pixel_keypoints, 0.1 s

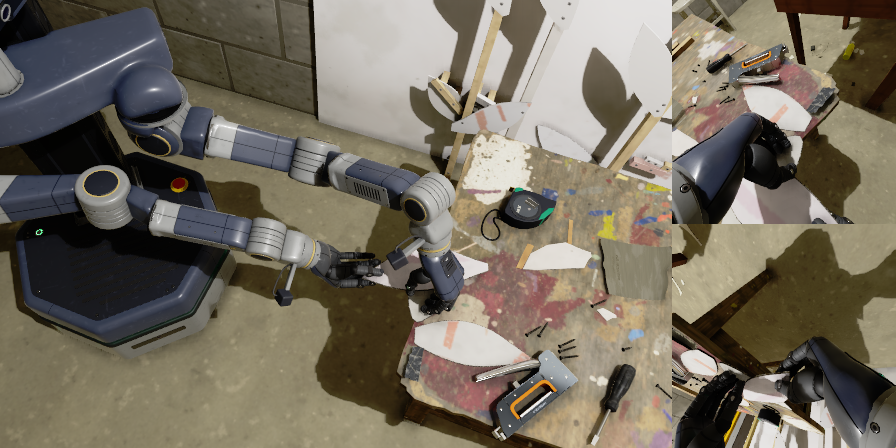R 80 100 1017, 100 2 -4, 2 48 87, 0, tips 14 40 124, 21 55 125, 4 55 126, -12 46 120, -27 50 110. L 158 141 968, -30 47 83, -74 -67 11, 24, tips 15 -27 124, 21 -67 126, 4 -66 125, -12 -67 122, -27 -69 110. Camera 928, 0 -51 -86

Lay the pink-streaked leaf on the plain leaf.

R479572500539570498539578503t500497500i500503500m500503500r500504500l500504500 L613574503571597503592623502t500500500i500500500m501497501r500500500l500501500
